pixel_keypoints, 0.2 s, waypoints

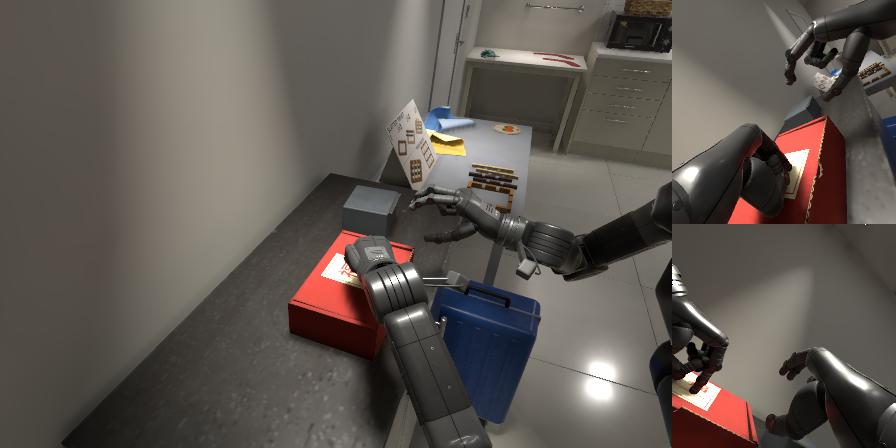R 169 -6 828, -82 20 53, -41 -86 -31, 58, tips 15 10 124, 23 83 125, 6 84 125, -10 40 66, -22 39 59. L 67 93 792, -8 48 87, 10 88 -47, 0, tips 21 -44 80, 17 -51 125, 7 -44 75, -10 -40 66, -22 -39 60. Base. Camera 587, 2 -84 -54

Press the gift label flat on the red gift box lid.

R652448532599497530585442529t500499500i500501500m500501500l500500500 L547544485537594486535578487t500500500i501508497m500500500r500500500l500500499 B500500500
